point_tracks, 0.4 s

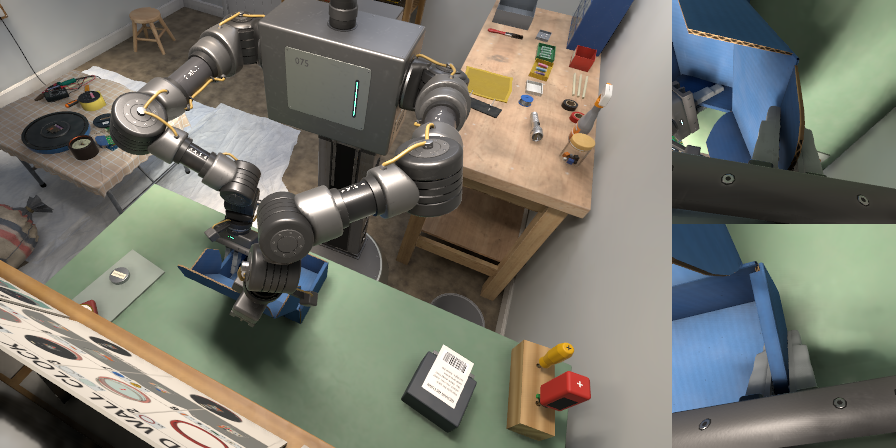R -283 117 1015, -25 86 44, -91 -37 20, 9. L -170 161 742, -36 45 82, -38 73 -56, 9. Base. Camera 922, 5 -61 -79
0: (236.4, 228.3, 0.962)
1: (235.0, 268.3, 1.012)
2: (225.8, 264.0, 1.018)
10: (260.9, 285.5, 0.644)
11: (245.4, 310.6, 0.734)
12: (252.9, 297.9, 0.751)
base: (0.000, 0.000, 0.000)

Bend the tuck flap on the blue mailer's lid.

0: (238.5, 228.0, 0.967)
1: (234.6, 268.4, 1.013)
2: (225.8, 264.2, 1.018)
10: (267.7, 278.1, 0.664)
11: (245.9, 312.7, 0.737)
12: (253.4, 301.6, 0.758)
